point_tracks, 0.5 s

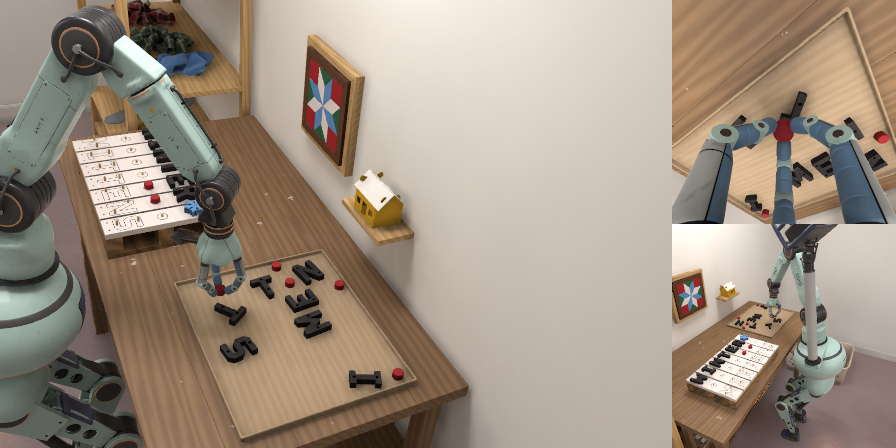R -251 136 1440, -9 81 58, 63 -41 66, 19, tips 0 -18 146, 14 8 146, -16 9 146. Base. Camera 1077, 9 -81 -58
0: (218.1, 241.8, 1.370)
1: (212.0, 290.2, 1.427)
2: (225.5, 281.7, 1.453)
3: (0.000, -0.018, 0.146)
4: (0.014, 0.008, 0.146)
5: (-0.016, 0.009, 0.146)
base: (0.000, 0.000, 0.000)

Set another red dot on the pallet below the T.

0: (192.2, 197.1, 1.458)
1: (189.6, 242.8, 1.520)
2: (197.6, 238.3, 1.536)
3: (0.000, -0.010, 0.143)
4: (0.004, 0.002, 0.141)
5: (-0.005, 0.003, 0.140)
